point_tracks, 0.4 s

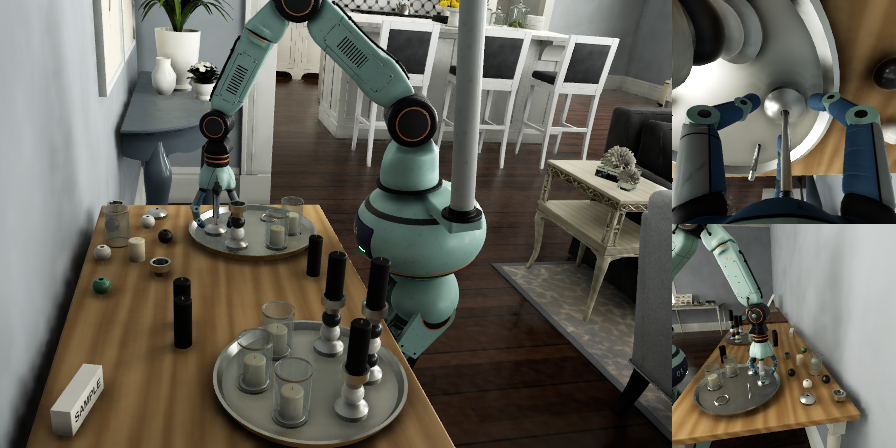R -307 -11 1516, -9 92 39, -94 -20 26, 61, tips 0 -39 147, 34 19 146, -33 19 146. Base. Camera 650, 9 -92 -39
0: (215.7, 174.2, 1.470)
1: (229.4, 221.9, 1.506)
2: (201.2, 215.5, 1.527)
3: (0.000, -0.039, 0.147)
4: (0.034, 0.019, 0.146)
5: (-0.033, 0.019, 0.146)
base: (0.000, 0.000, 0.000)

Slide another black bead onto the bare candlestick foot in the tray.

0: (215.7, 172.3, 1.468)
1: (230.5, 220.4, 1.503)
2: (200.2, 213.5, 1.526)
3: (0.000, -0.042, 0.147)
4: (0.036, 0.021, 0.146)
5: (-0.035, 0.021, 0.147)
